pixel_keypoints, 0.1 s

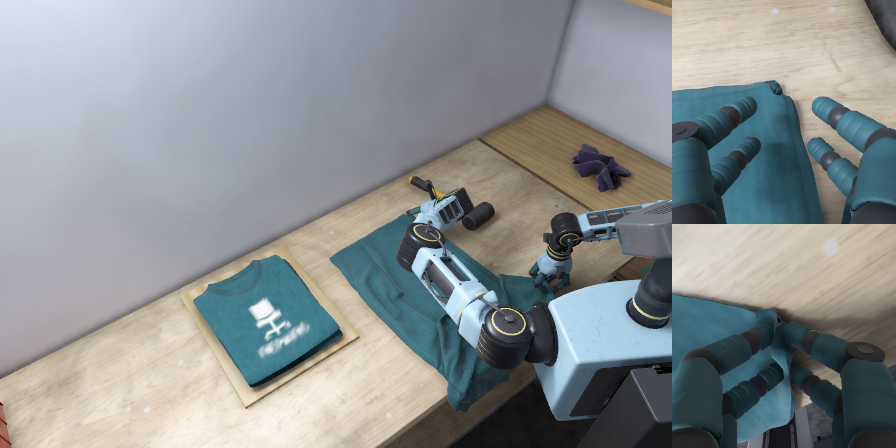R 588 172 1426, 6 71 70, 100 -5 -4, 0, tips 18 -10 128, 19 6 127, -19 9 129, -19 -7 128. L 260 -28 1598, -34 13 93, 87 -34 36, 40, tips 19 28 131, 19 -28 131, -19 -27 132, -19 28 131. Base. Camera 2049, -5 -71 -71

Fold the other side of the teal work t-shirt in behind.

R718548501704590501711590501t500517491i500476484m500473483r500525484 L601474502590480503573491500t500500500i500500500m500500500r500500500 B500500500
